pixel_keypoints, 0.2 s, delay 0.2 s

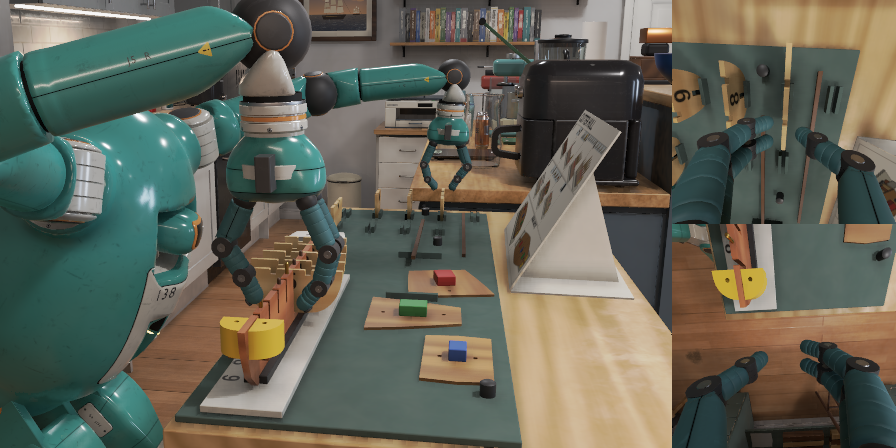R -52 62 692, 2 97 23, 99 2 -16, 34, tips 0 -26 145, 12 25 146, -12 25 147. L 239 -92 1641, -6 97 24, 98 10 -15, 23, tips 0 21 145, 12 -20 147, -12 -19 147. Base. Camera 384, 0 -97 -23

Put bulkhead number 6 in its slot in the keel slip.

R439408500418595500470598501t500500500i500501500m500500500 L611362501613443501597441500t500499500i500501500m500501500 B500500500
